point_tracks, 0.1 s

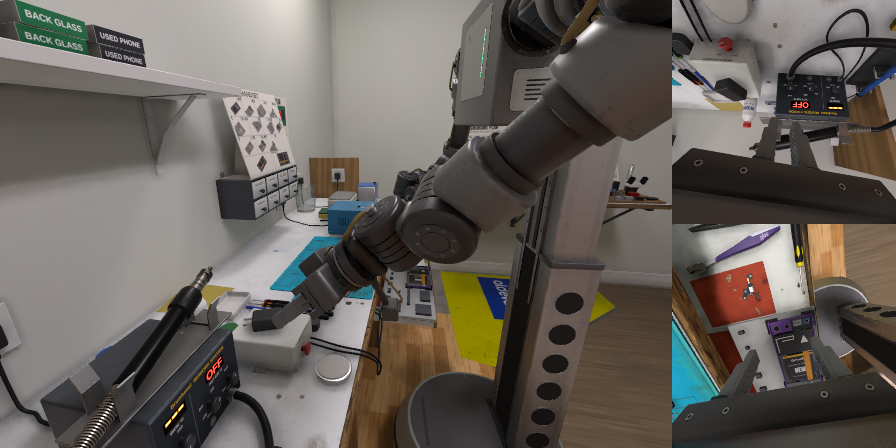R 283 104 1110, 2 95 30, 97 5 -22, 72. L -75 137 462, -71 60 37, -34 17 -92, 18. Base. Camera 528, -3 -95 -30
0: (415.7, 220.0, 1.074)
1: (400.5, 250.9, 1.120)
2: (426.9, 252.8, 1.099)
10: (342.2, 270.8, 0.417)
11: (278.4, 319.8, 0.445)
12: (290.8, 308.7, 0.479)
base: (0.000, 0.000, 0.000)

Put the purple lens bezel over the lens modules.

0: (416.1, 217.2, 1.067)
1: (397.2, 248.3, 1.116)
2: (431.8, 250.4, 1.089)
10: (342.3, 271.0, 0.418)
11: (272.6, 325.4, 0.430)
12: (295.8, 304.6, 0.495)
